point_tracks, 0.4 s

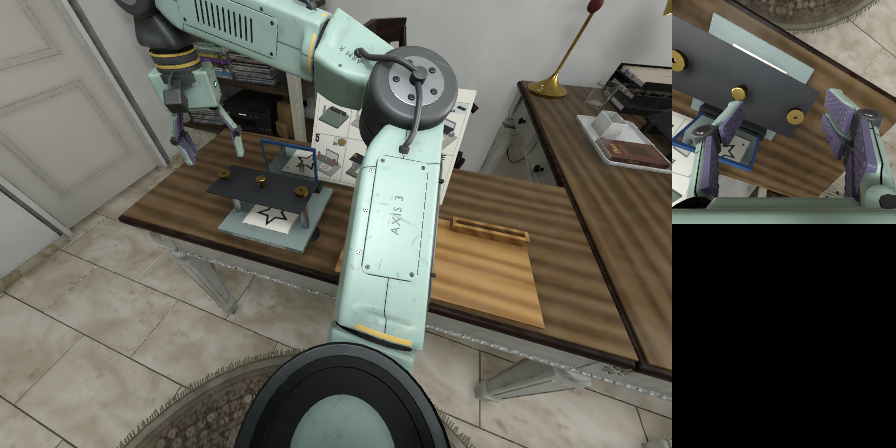R -240 -145 497, 0 66 75, -99 13 -11, 80. Base. Camera 519, 0 -66 -75
0: (187.2, 85.3, 0.407)
1: (240.1, 147.7, 0.503)
2: (187.6, 152.5, 0.492)
base: (0.000, 0.000, 0.000)

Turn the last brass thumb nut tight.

done
